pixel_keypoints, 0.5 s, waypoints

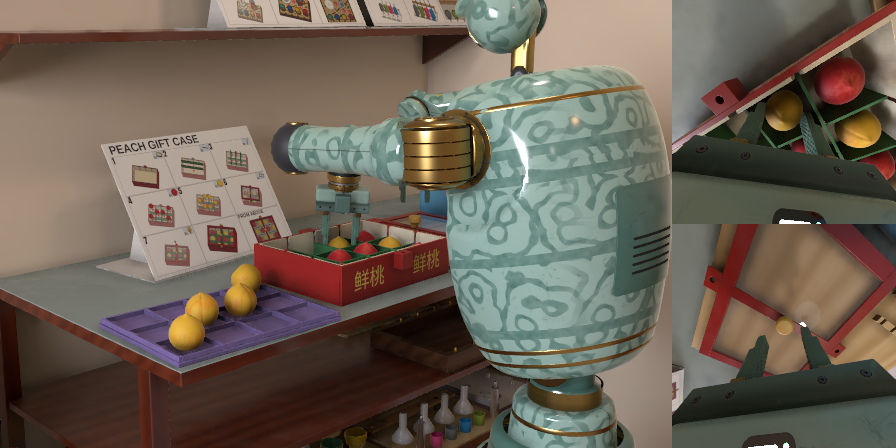R 189 -65 2183, 0 97 23, 100 1 -1, 46. L 7 40 1933, -6 96 28, 100 6 3, 49. Base. Camera 523, 0 -97 -22

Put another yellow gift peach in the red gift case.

R579384500 L506443500522526500482522499 B500500500
